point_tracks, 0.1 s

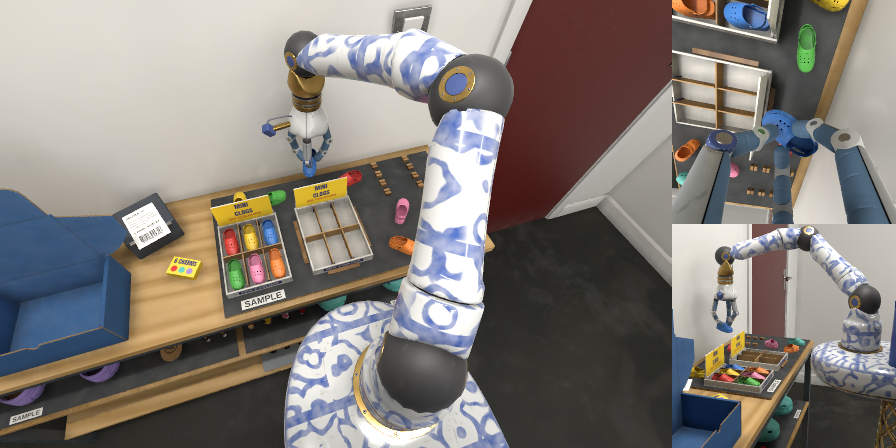R -64 -159 795, -3 58 81, 3 -81 58, 20, tips 0 -16 145, 18 8 146, -18 8 146. Base. Head -17 56. Camera 732, 0 -56 -83
0: (306.7, 115.1, 0.697)
1: (307.9, 163.1, 0.783)
2: (309.1, 151.4, 0.807)
3: (0.000, -0.016, 0.145)
4: (0.018, 0.008, 0.146)
5: (-0.018, 0.008, 0.146)
base: (0.000, 0.000, 0.000)
head: (-0.299, 0.978)

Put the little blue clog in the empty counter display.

0: (321.1, 113.6, 0.648)
1: (321.4, 159.8, 0.745)
2: (320.6, 151.3, 0.758)
3: (0.000, -0.015, 0.144)
4: (0.012, 0.007, 0.144)
5: (-0.012, 0.007, 0.144)
